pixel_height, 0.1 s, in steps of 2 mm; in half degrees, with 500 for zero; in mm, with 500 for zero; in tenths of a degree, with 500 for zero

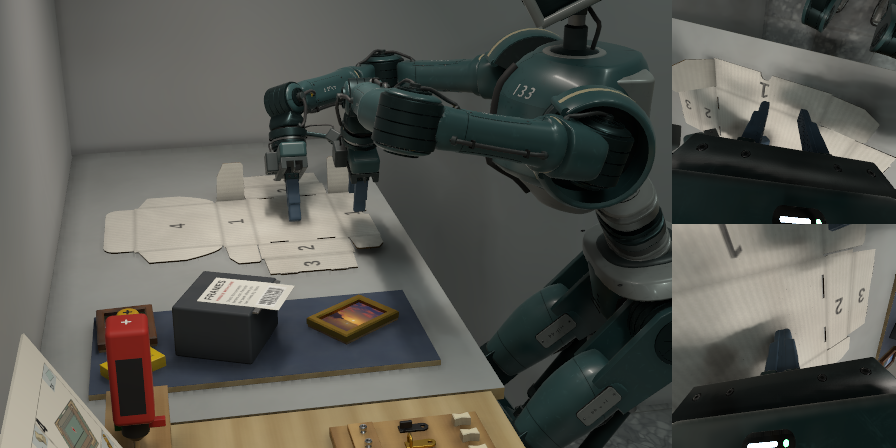R -82 689 1749, 8 86 -50, 16 -51 -85, 0. L 29 646 1729, -5 94 34, 15 34 -93, 41. Base. Camera 1505, 0 38 93, 100 1 0

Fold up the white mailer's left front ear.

R295219403501500499500 L360195434483500497489
